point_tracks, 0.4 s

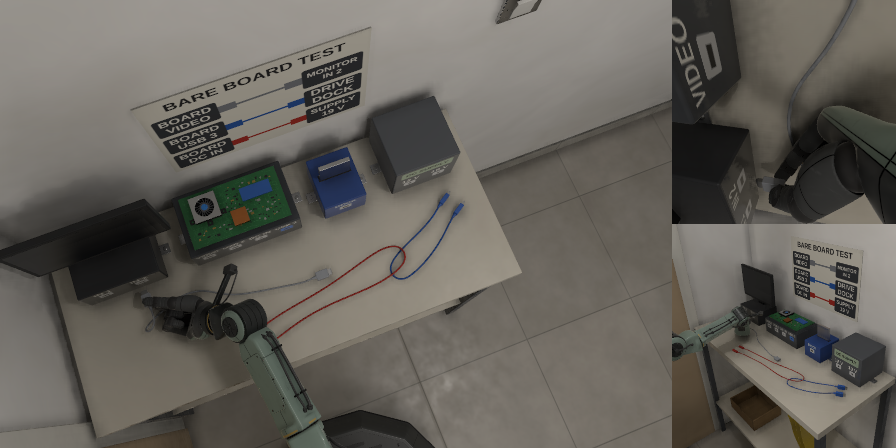R -394 171 1377, -98 -19 10, 3 37 93, 0, tips 19 44 149, 22 68 151, 8 54 76, -14 52 68. Camera 1418, 0 -26 -97
0: (205.4, 313.6, 1.365)
1: (150.7, 301.3, 1.368)
2: (153.4, 303.6, 1.387)
3: (0.019, 0.044, 0.149)
4: (0.022, 0.068, 0.151)
5: (0.008, 0.054, 0.076)
6: (-0.014, 0.052, 0.068)

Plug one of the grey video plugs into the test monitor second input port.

0: (203.6, 304.6, 1.373)
1: (148.5, 292.7, 1.371)
2: (150.9, 295.4, 1.390)
3: (0.020, 0.053, 0.147)
4: (0.023, 0.058, 0.148)
6: (-0.014, 0.052, 0.069)
